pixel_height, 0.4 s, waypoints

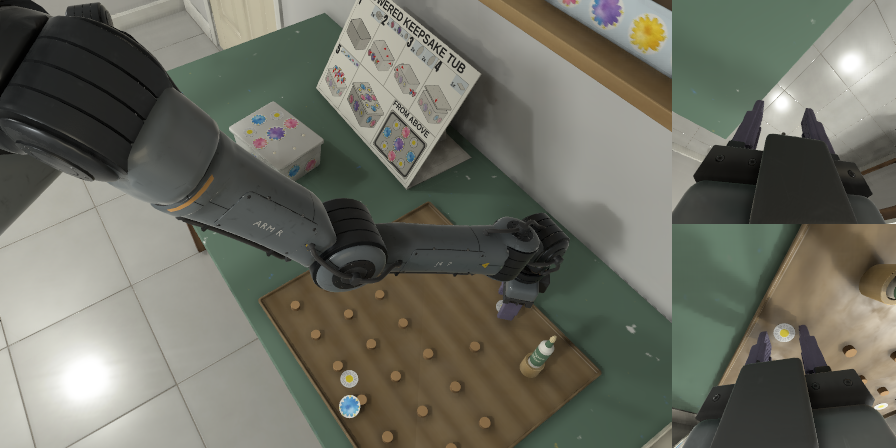R 316 897 468, 0 100 -1, -22 -1 -97, 42. L -470 768 882, 0 100 1, -43 1 -90, 56. Base. Camera 923, -1 81 59, 100 1 0

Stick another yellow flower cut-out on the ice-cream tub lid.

R504304014500500500500 L126108155 B500500500
